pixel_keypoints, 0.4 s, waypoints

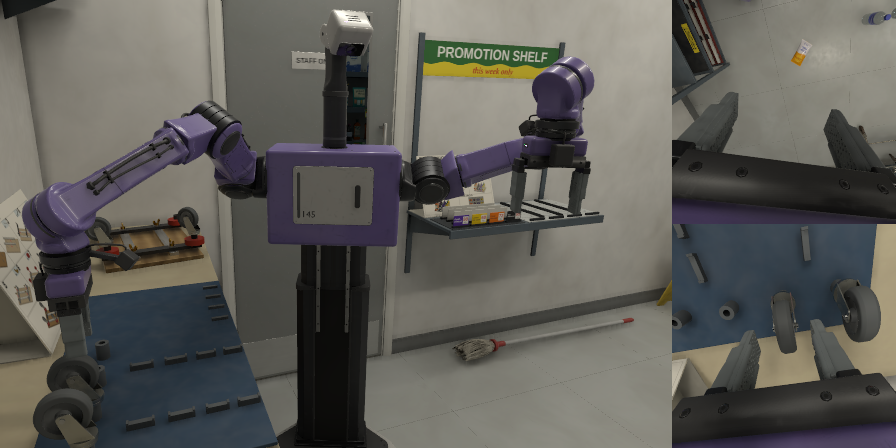R -413 185 751, -1 96 27, 36 26 -90, 56. L 378 -33 845, -2 96 27, 100 2 -2, 94. Base. Camera 550, 2 -96 -27

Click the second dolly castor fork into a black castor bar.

R242642533254720531249759534 L716372500 B500500500
